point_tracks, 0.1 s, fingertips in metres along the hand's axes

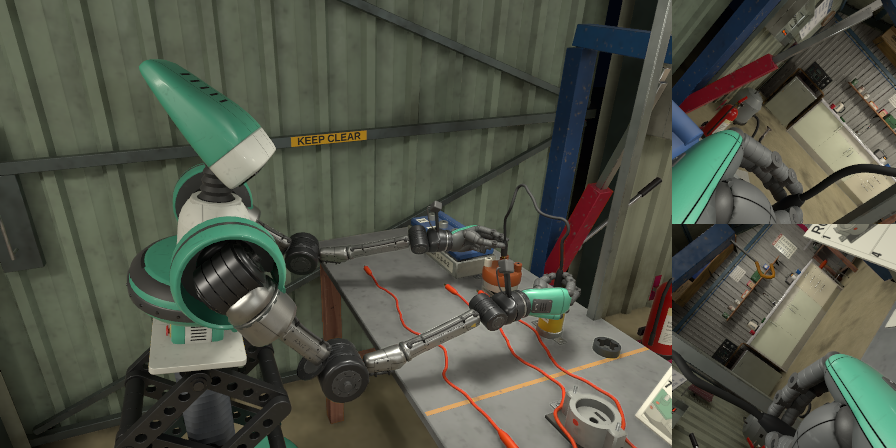R 512 124 1006, 56 -34 76, 83 20 -52, 10, tips 15 32 124, 23 57 125, 5 57 125, -10 43 56, -22 42 51. L 447 52 1187, 82 29 -49, -56 33 -76, 8, tips 15 -33 124, 25 -54 126, 6 -59 126, -10 -43 56, -22 -42 51. Base. Camera 673, -3 -92 -39
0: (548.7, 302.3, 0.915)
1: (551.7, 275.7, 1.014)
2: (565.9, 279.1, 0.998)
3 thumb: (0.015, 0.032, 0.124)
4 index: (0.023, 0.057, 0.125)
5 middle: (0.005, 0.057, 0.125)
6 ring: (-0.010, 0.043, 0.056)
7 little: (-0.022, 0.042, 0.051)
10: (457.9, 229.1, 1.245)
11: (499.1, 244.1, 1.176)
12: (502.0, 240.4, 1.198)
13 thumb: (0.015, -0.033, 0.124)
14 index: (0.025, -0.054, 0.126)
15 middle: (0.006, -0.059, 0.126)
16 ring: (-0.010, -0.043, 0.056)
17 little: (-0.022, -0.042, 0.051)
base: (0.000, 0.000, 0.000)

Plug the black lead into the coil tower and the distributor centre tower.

0: (548.5, 304.3, 0.918)
1: (553.7, 278.5, 1.014)
2: (563.3, 280.8, 1.004)
3 thumb: (0.016, 0.055, 0.116)
4 index: (0.021, 0.044, 0.120)
5 middle: (0.005, 0.047, 0.120)
7 little: (-0.021, 0.042, 0.051)
10: (458.1, 229.6, 1.246)
11: (499.7, 244.4, 1.180)
12: (501.7, 241.7, 1.196)
13 thumb: (0.018, -0.059, 0.114)
14 index: (0.021, -0.042, 0.120)
15 middle: (0.005, -0.046, 0.120)
16 ring: (-0.010, -0.043, 0.055)
17 little: (-0.021, -0.041, 0.051)
